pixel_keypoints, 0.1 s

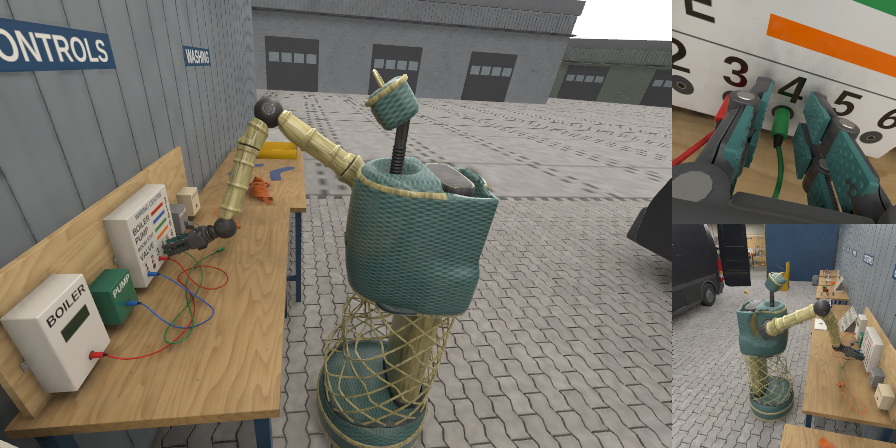R -650 90 1187, -94 33 5, -12 -47 87, 30. Base. Camera 753, 6 -88 -47

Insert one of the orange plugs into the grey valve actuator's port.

R365516500336536500340526500 B500500500
